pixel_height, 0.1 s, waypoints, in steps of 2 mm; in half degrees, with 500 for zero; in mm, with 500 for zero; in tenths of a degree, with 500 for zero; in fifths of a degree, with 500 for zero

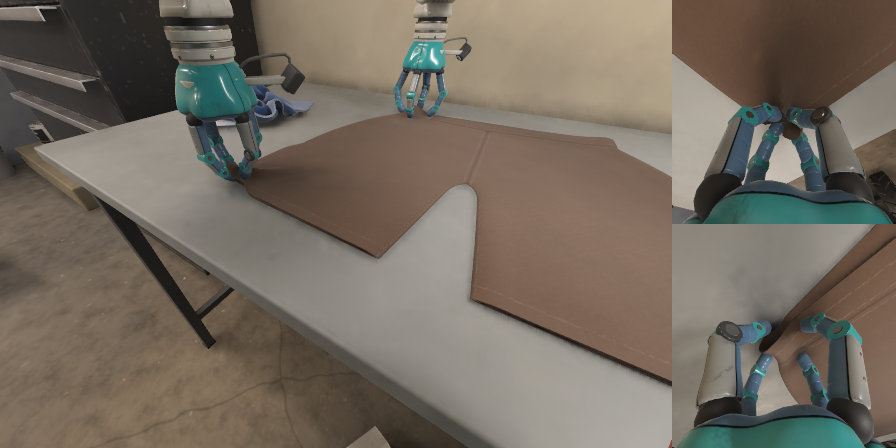R 183 164 606, 0 100 -3, -54 -3 -84, 46, tips 0 -28 123, 32 0 123, 0 31 124, -30 0 123. L -135 163 311, 0 100 0, 83 0 -56, 4, tips 0 11 122, 11 0 121, 0 -6 123, -10 0 123. Base. Head -29 40. Camera 978, 0 64 77, 100 0 0

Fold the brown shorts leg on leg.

R415110405502500500487t500506500i495500500m500493499r507500500 L237170407499499500496t500477483i471500476m500532471r535500471 B499500500 E501500
